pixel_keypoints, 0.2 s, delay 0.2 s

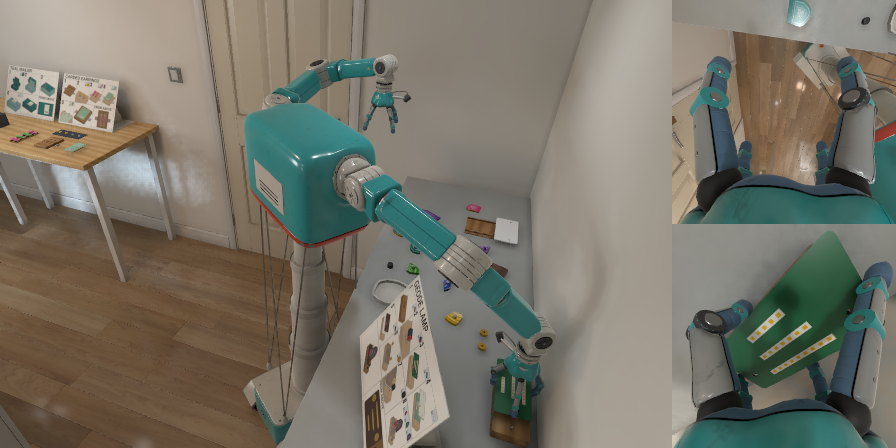R 473 434 1150, -3 83 56, 94 21 -25, 84, tips 0 -51 123, 91 0 113, 0 47 123, -87 0 116. L 170 -379 1636, -2 82 57, 54 49 -69, 126, tips 0 73 123, 73 0 123, 0 -73 123, -73 0 123. Base. Camera 1058, 2 -82 -57

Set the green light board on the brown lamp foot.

R686701505657736503692752507t500506500i499500500m500492500r497500497 L546303500 B500500500
